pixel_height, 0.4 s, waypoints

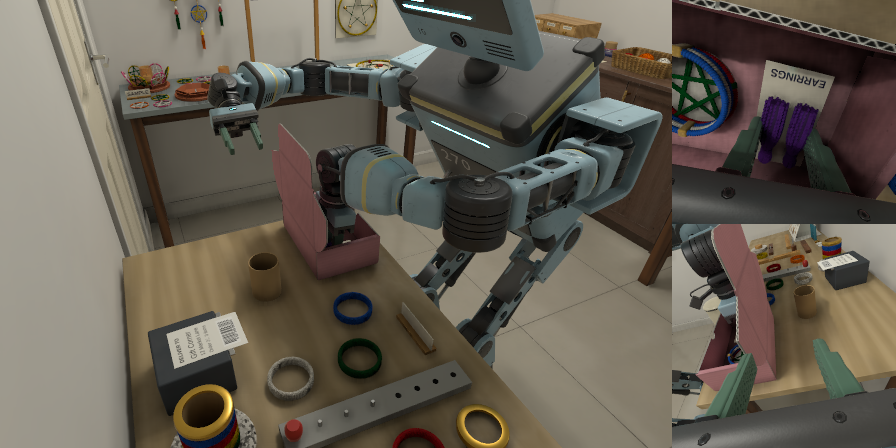R -217 439 983, 39 38 -84, -91 1 -42, 58. L -12 600 789, -8 100 -3, 39 1 -92, 41. Base. Camera 626, 0 56 83, 100 0 0

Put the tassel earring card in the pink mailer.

R245145187 L330250019500500500515 B500500500
